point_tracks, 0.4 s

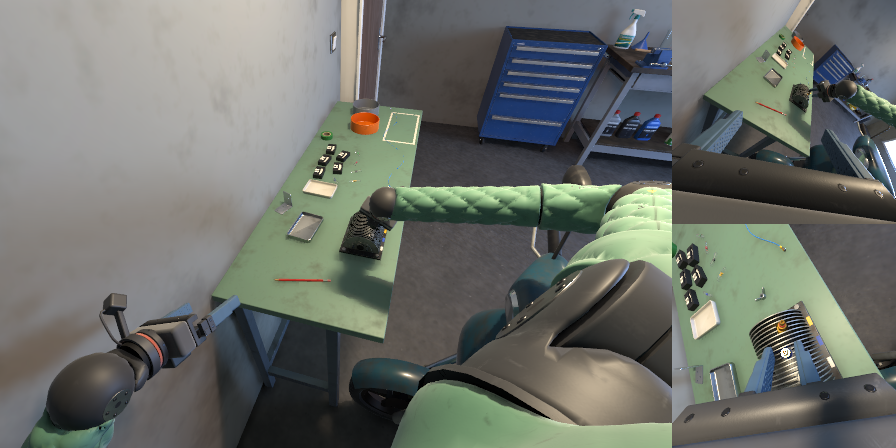R 127 -12 1032, -2 19 98, 83 55 -9, 29. L -238 153 589, 33 -27 91, 90 -22 -39, 110. Camera 798, 0 -72 -69
0: (379.6, 210.7, 0.915)
1: (367.6, 215.1, 1.035)
2: (380.2, 223.3, 1.030)
10: (151.9, 345.8, 0.480)
11: (234.0, 301.6, 0.563)
12: (182.1, 309.6, 0.614)

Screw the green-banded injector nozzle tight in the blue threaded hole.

0: (387.1, 203.1, 0.929)
1: (367.3, 216.2, 1.036)
2: (380.5, 222.9, 1.037)
10: (151.8, 345.9, 0.480)
11: (233.9, 301.6, 0.563)
12: (182.0, 309.6, 0.614)
